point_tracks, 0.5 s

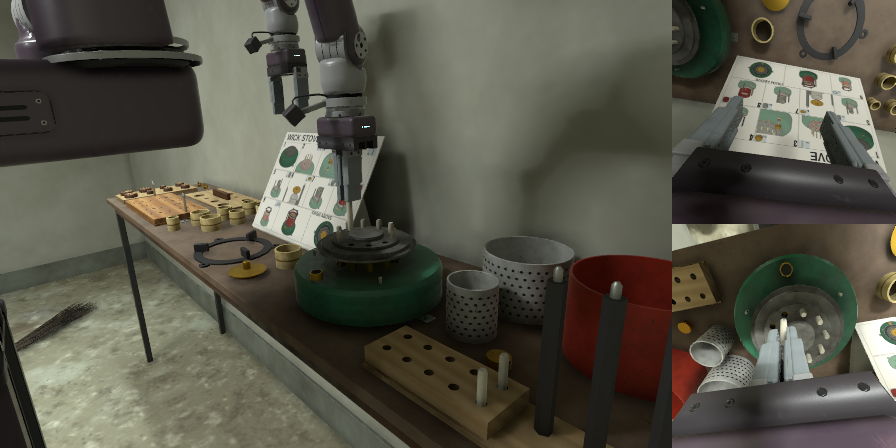R 21 -52 701, 6 96 28, -61 -19 77, 9. L -105 -264 970, 6 96 28, -60 -18 78, 94. Base. Camera 352, -6 -96 -28
0: (344.2, 117.3, 0.668)
1: (353.5, 193.0, 0.690)
2: (342.6, 190.7, 0.712)
10: (284.1, 51.3, 0.937)
11: (276.8, 108.2, 1.015)
12: (302.7, 106.7, 0.926)
base: (0.000, 0.000, 0.000)

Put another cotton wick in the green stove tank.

0: (344.8, 140.3, 0.679)
1: (352.2, 213.7, 0.705)
2: (344.7, 211.7, 0.720)
10: (284.0, 51.3, 0.937)
11: (276.8, 108.2, 1.015)
12: (302.7, 106.7, 0.926)
